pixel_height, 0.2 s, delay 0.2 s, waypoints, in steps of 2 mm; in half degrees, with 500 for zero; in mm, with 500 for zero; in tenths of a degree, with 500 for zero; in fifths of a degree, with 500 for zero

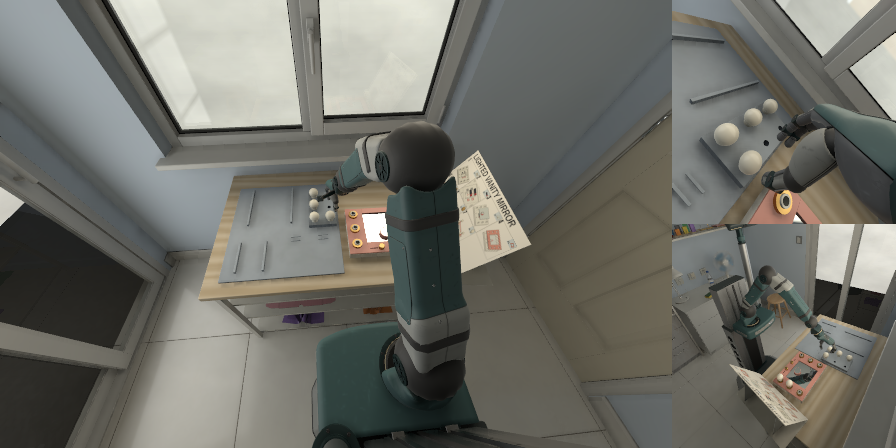R -11 644 610, 0 100 0, -27 0 96, 50, tips 15 14 124, 24 79 126, 6 79 125. Base. Head -5 52. Camera 1528, 0 79 62, 100 0 0

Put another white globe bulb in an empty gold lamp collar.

R329211416500500500491t500505500i500495500m500495500 B500500500
